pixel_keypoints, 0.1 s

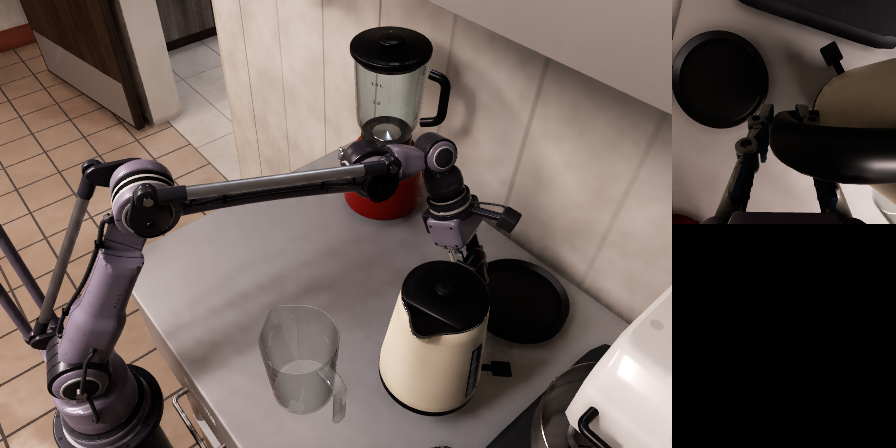R 221 91 894, 35 80 49, -57 60 -57, 23. Camera 1752, -1 -70 -71

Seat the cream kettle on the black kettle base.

R616475513635557509631569523
